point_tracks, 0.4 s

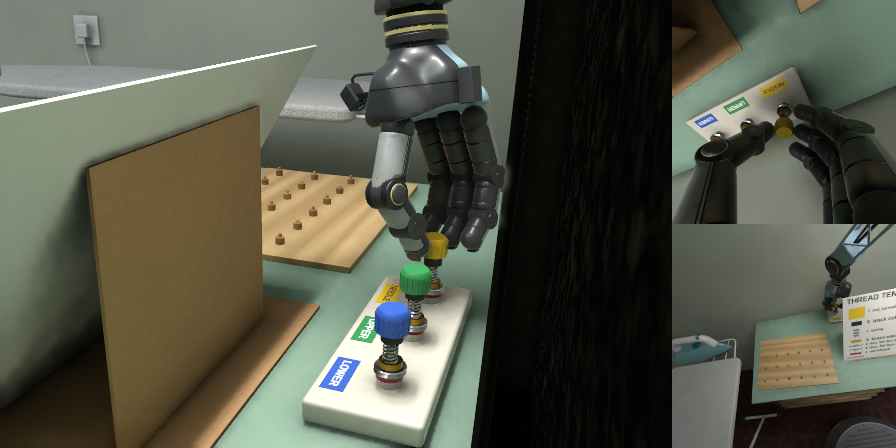R 96 6 639, 11 98 18, 75 -20 63, 25, tips 0 -25 176, 30 21 177, 0 23 179, -30 19 177. Camera 1077, 2 -94 -34
0: (421.9, 106.0, 0.617)
1: (417.0, 234.4, 0.624)
2: (447.4, 224.9, 0.653)
3: (0.000, -0.025, 0.176)
4: (0.030, 0.021, 0.177)
5: (0.000, 0.023, 0.179)
6: (-0.030, 0.019, 0.177)

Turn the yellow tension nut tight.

0: (415.1, 108.8, 0.603)
1: (430.3, 239.8, 0.613)
2: (434.1, 221.4, 0.663)
3: (0.000, -0.030, 0.175)
4: (0.030, 0.025, 0.177)
5: (0.000, 0.028, 0.179)
6: (-0.030, 0.025, 0.177)
